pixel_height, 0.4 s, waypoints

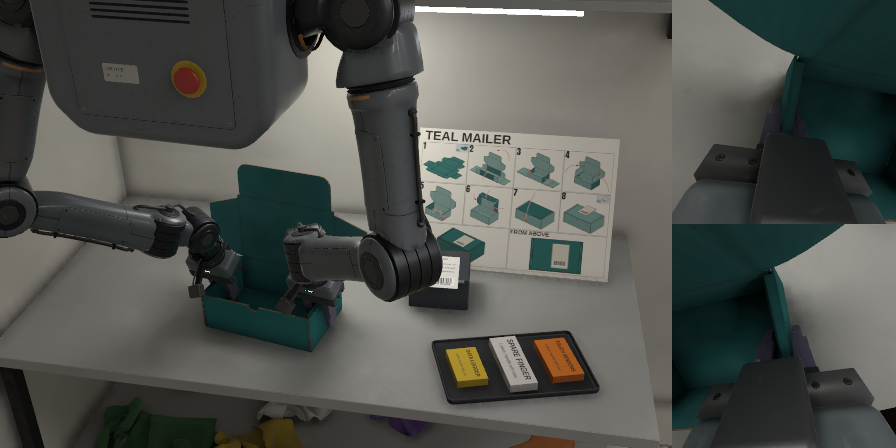R -57 962 1317, 10 95 29, 91 3 -41, 25. L -254 964 1413, 16 92 36, 92 0 -39, 13. Base. Camera 994, -2 50 87, 100 3 0

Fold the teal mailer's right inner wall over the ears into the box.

R325315031499501497486 L227290030500501500487 B500500500
